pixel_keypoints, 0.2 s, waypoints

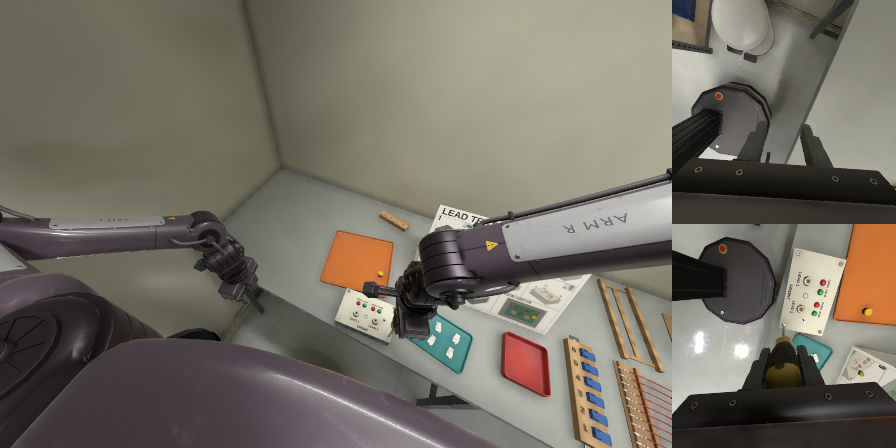R 148 226 522, -1 63 77, 9 -77 63, 33. L -260 205 676, 0 64 77, 23 -75 62, 42. Base. Head 20 50. Camera 755, 0 -64 -77

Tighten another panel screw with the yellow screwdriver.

R576614503564649522560637481 L400572500 B500500500
